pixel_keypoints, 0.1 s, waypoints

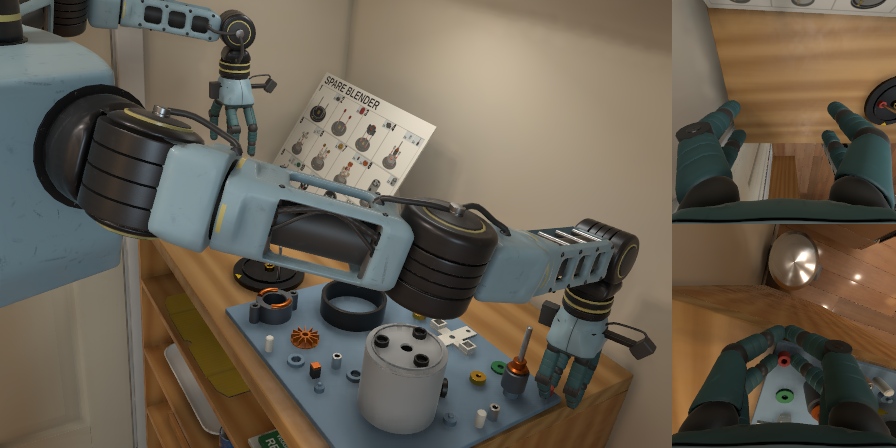R 317 234 854, -7 91 41, -63 28 -73, 0, tips 19 -5 131, 19 8 130, -19 14 131, -19 -14 131. L -212 -169 1243, -10 89 43, 52 42 -74, 91, tips 18 53 131, 19 -54 131, -19 -53 131, -19 53 131. Base. Camera 577, 10 -89 -44

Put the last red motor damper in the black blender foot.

R750609483733713486726726482t500503499i500496498m500495498r500505498 L398289500407390498386362502i500500500m500500500r500500500 B500500501
